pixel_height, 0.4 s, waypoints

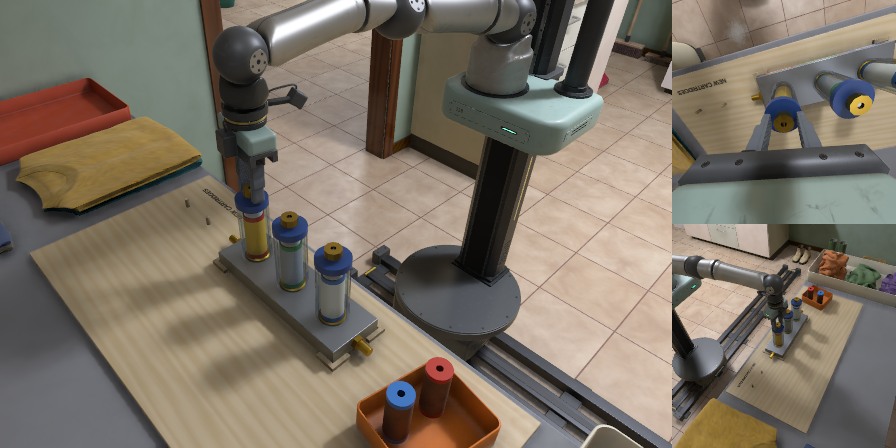R -133 502 715, -2 100 -2, 56 -1 -83, 35. Base. Camera 688, 1 63 78, 100 -1 0

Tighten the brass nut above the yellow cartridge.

R250188185500502500481 B500500500
